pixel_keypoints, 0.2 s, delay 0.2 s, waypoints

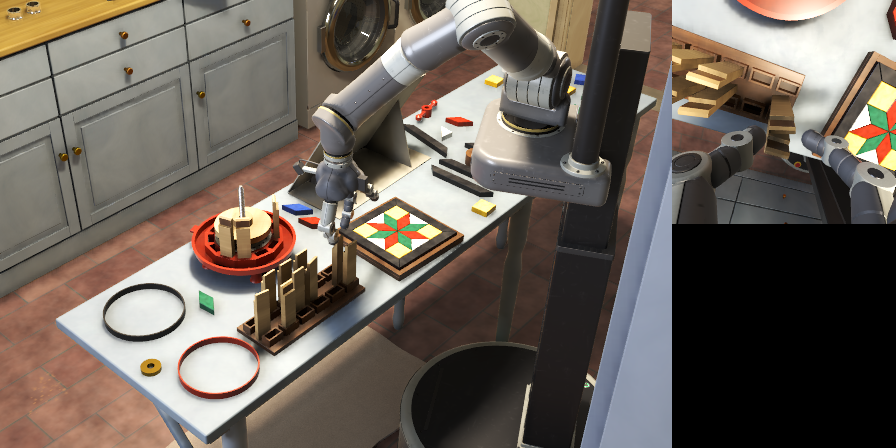R 7 8 2052, 1 79 61, 43 -56 71, 36, tips 0 -30 176, 30 124 157, 0 28 178, -30 124 157. Base. Camera 2147, 1 -81 -58

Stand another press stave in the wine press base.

R502450506496528505508505507t500499500i500500501m500501500r500500500 B500500500
